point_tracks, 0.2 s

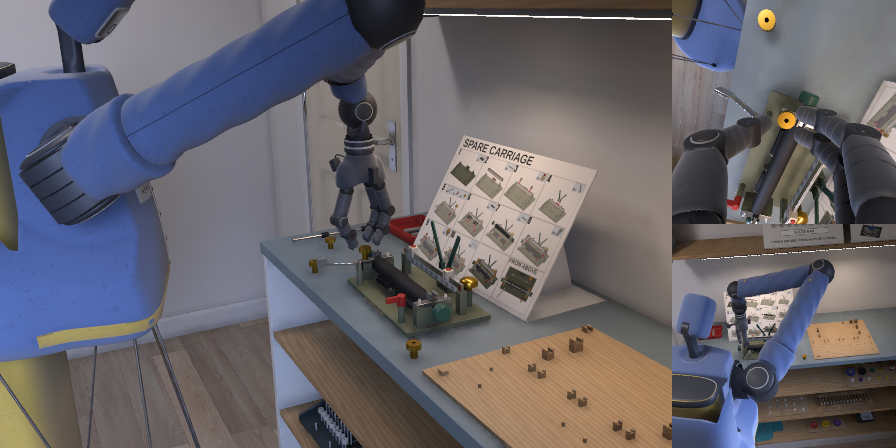R 55 25 1538, 5 95 31, 79 -23 58, 28, tips 0 -26 177, 15 24 178, -15 25 178. Base. Camera 597, -5 -95 -30
0: (359.4, 178.8, 1.500)
1: (352.6, 237.8, 1.524)
2: (370.3, 232.3, 1.551)
3: (0.000, -0.026, 0.177)
4: (0.015, 0.024, 0.178)
5: (-0.015, 0.025, 0.178)
base: (0.000, 0.000, 0.000)

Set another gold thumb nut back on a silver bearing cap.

0: (354.8, 177.2, 1.507)
1: (350.5, 236.6, 1.526)
2: (362.8, 229.8, 1.563)
4: (0.015, 0.025, 0.178)
